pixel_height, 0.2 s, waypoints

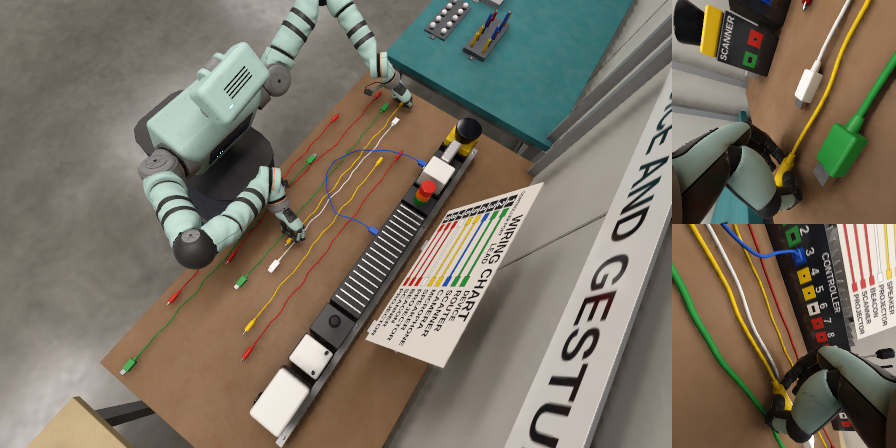R -77 1022 355, -15 91 -40, 81 -12 -58, 3, tips 15 27 90, 15 49 92, 5 37 62. L 307 1026 895, 25 91 32, -82 2 58, 3, tips 14 -27 90, 15 -50 91, 5 -37 63. Base. Camera 1025, 5 93 37, 100 -6 0

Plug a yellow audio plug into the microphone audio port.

R291238003500500500497t501504498i501496497m500500497 L402103000500500500497t501498498i501503498m500500497 B500500500
